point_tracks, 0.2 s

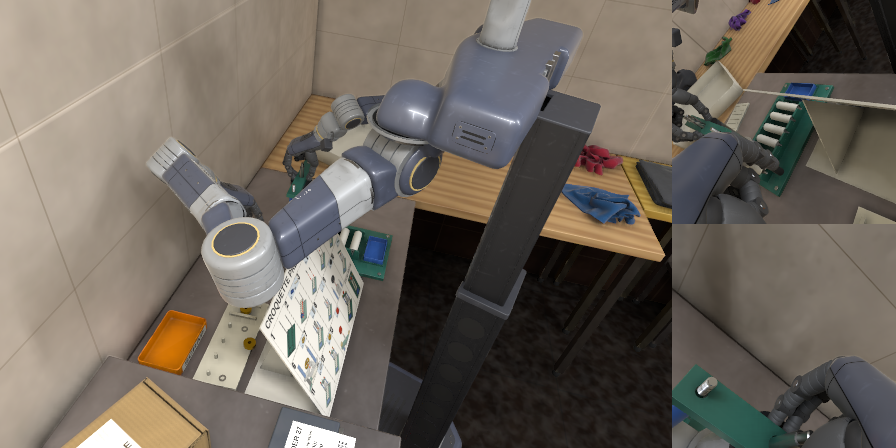R -98 -136 1278, -6 73 68, -97 -19 12, 25, tips 15 24 124, 23 64 126, 7 64 125, -10 43 56, -22 42 51. L -210 18 989, -10 77 63, -74 37 -56, 72, tips 15 12 123, 15 -106 123, 6 -44 75, -10 -41 66, -22 -39 59. Base. Camera 1744, 10 -77 -63
0: (300.1, 136.8, 1.197)
1: (307.5, 175.3, 1.276)
2: (291.8, 172.4, 1.281)
3: (0.015, 0.024, 0.124)
4: (0.023, 0.064, 0.126)
5: (0.007, 0.064, 0.125)
6: (-0.010, 0.043, 0.056)
7: (-0.022, 0.042, 0.051)
10: (234.9, 185.7, 0.913)
11: (218.1, 239.8, 0.963)
12: (254.9, 223.7, 1.015)
13: (0.015, 0.012, 0.123)
14: (0.015, -0.106, 0.123)
15: (0.006, -0.044, 0.075)
16: (-0.010, -0.041, 0.066)
17: (-0.022, -0.039, 0.059)
base: (0.000, 0.000, 0.000)

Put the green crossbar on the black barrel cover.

0: (300.1, 136.8, 1.197)
1: (305.1, 174.9, 1.277)
2: (294.2, 172.9, 1.281)
3: (0.015, 0.025, 0.124)
4: (0.023, 0.063, 0.126)
5: (0.007, 0.063, 0.125)
7: (-0.022, 0.042, 0.050)
10: (238.9, 185.6, 0.894)
11: (226.4, 238.6, 0.950)
12: (254.4, 226.3, 0.989)
13: (0.015, -0.004, 0.123)
14: (0.015, -0.088, 0.120)
17: (-0.021, -0.039, 0.060)
